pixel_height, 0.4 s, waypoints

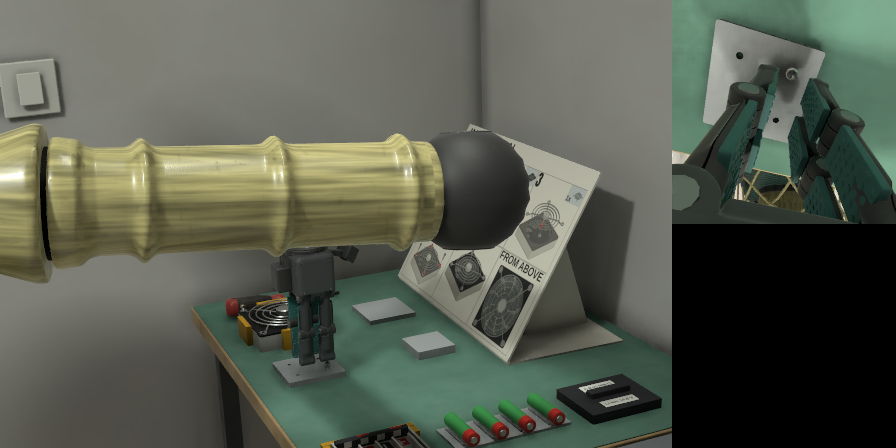R -67 584 1381, 0 100 0, 35 0 -94, 20. Base. Camera 631, -2 28 96, 100 6 0

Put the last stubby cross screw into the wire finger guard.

R313357029500500500500 B500500500
